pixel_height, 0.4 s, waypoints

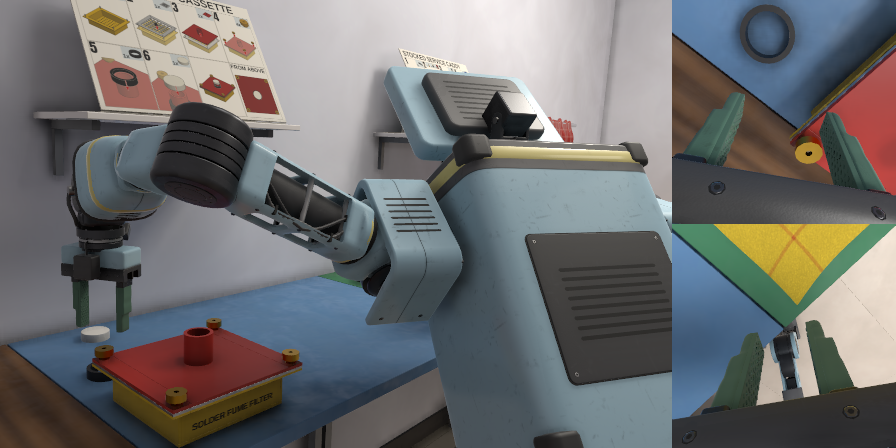R 400 320 1271, 1 100 0, 97 -1 26, 35. L -359 298 846, 0 100 0, 97 0 -24, 62. Base. Camera 410, 1 15 99, 100 -4 0

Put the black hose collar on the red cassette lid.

R498283090 L101318110500477501499 B500500500
